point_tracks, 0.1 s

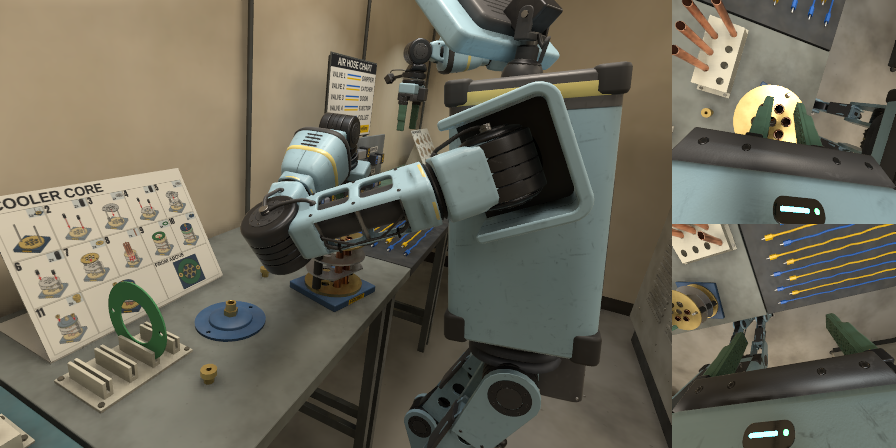R 217 -300 1207, -9 94 32, 46 -25 85, 110. L 31 -52 972, 11 68 72, 92 20 -33, 30. Base. Camera 493, 9 -94 -32
0: (411.8, 83.5, 1.168)
1: (399.1, 125.8, 1.151)
2: (412.0, 124.2, 1.262)
10: (342.9, 163.4, 0.886)
11: (357.1, 203.7, 0.964)
12: (338.4, 200.0, 0.981)
base: (0.000, 0.000, 0.000)

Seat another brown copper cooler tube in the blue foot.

0: (411.8, 83.5, 1.168)
1: (399.1, 125.8, 1.151)
2: (412.0, 124.1, 1.262)
10: (342.7, 162.4, 0.885)
11: (357.0, 202.8, 0.964)
12: (338.2, 199.2, 0.980)
